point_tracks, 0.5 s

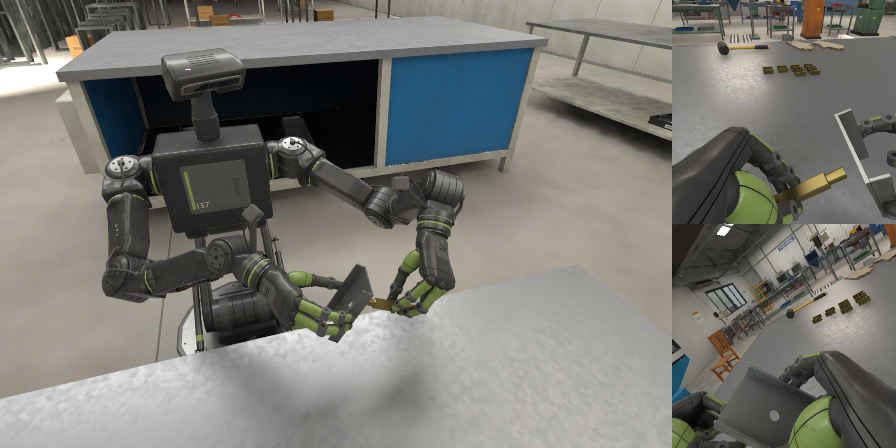R 10 129 630, 96 19 21, 9 49 -87, 70, tips 15 5 125, 24 90 125, 6 90 125, -10 42 56, -22 42 51. L 108 139 659, -55 79 27, -33 -50 80, 9, tips 15 -29 124, 24 -52 126, 6 -53 125, -10 -43 56, -22 -42 51. Camera 591, -1 -83 -56
0: (268.5, 290.4, 0.606)
1: (338.3, 284.3, 0.669)
2: (344.0, 320.6, 0.591)
3: (0.015, 0.005, 0.125)
4: (0.024, 0.090, 0.125)
5: (0.006, 0.090, 0.125)
6: (-0.010, 0.042, 0.056)
7: (-0.022, 0.042, 0.051)
10: (440.9, 250.2, 0.627)
11: (393.6, 298.3, 0.671)
12: (401.3, 309.5, 0.648)
13: (0.015, -0.029, 0.124)
14: (0.024, -0.052, 0.126)
15: (0.006, -0.053, 0.125)
16: (-0.010, -0.043, 0.056)
17: (-0.022, -0.042, 0.051)

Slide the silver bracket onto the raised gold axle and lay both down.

0: (278.0, 285.7, 0.610)
1: (347.2, 283.4, 0.666)
2: (352.3, 313.0, 0.601)
3: (0.018, 0.027, 0.124)
4: (0.023, 0.080, 0.126)
5: (0.006, 0.079, 0.124)
7: (-0.021, 0.042, 0.051)
10: (440.7, 250.1, 0.626)
11: (394.5, 299.9, 0.667)
12: (399.8, 307.7, 0.651)
13: (0.020, -0.051, 0.117)
14: (0.020, -0.038, 0.120)
15: (0.005, -0.046, 0.122)
17: (-0.021, -0.042, 0.051)
